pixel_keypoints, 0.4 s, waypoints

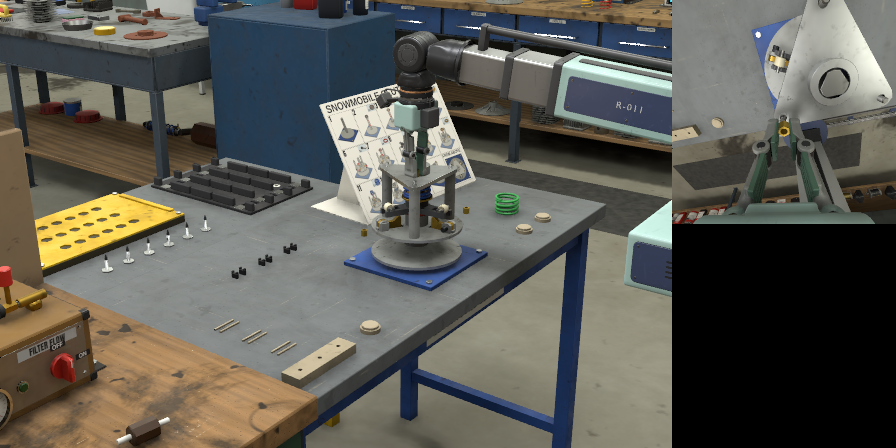R 156 -109 1827, 2 93 37, 76 -25 60, 12. Base. Camera 795, -2 -93 -36

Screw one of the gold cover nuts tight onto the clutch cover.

R579328500574419502581416498 B500500500
